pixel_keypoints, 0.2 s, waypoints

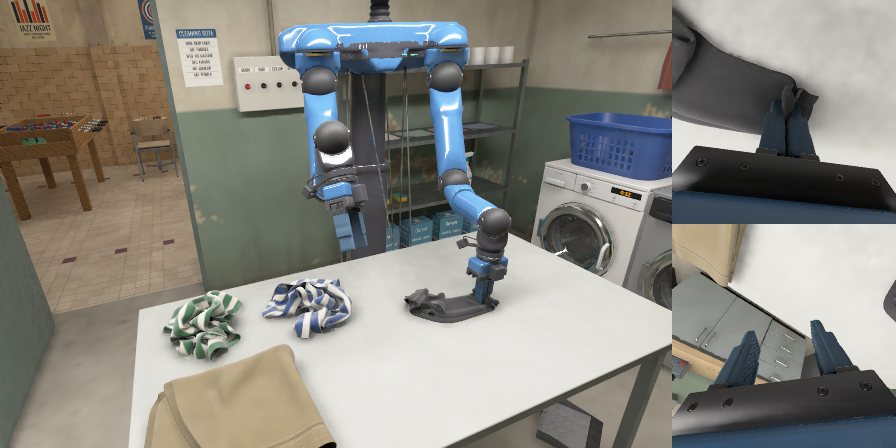R 37 40 805, 21 98 -4, 41 -5 91, 60. L 403 203 1075, 0 93 38, 92 -15 36, 7. Base. Camera 1476, -3 -92 -39

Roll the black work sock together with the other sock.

R505443500 L649551501646607500640610502 B500500500
